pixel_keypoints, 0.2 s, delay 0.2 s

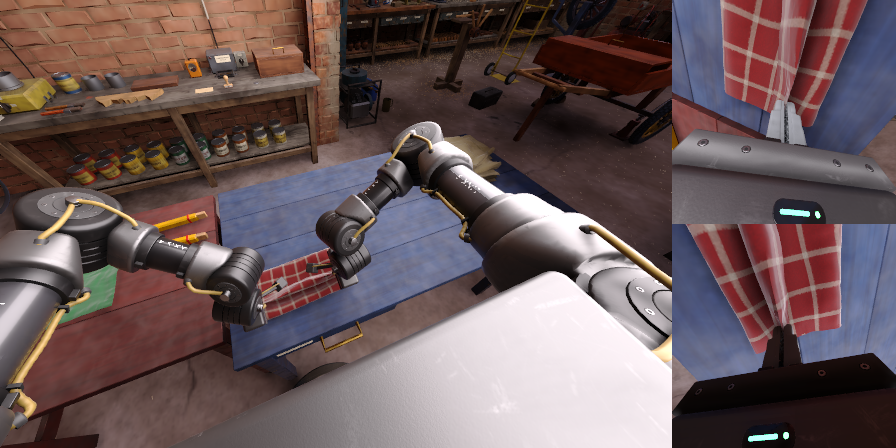R 5 149 700, -13 34 93, -35 -89 28, 2. L -220 230 635, -13 34 93, 35 89 -28, 2. Base. Camera 1459, 0 -63 -78

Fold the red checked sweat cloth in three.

R509566487505585485499563494 L413625484425637482421612492 B500500500
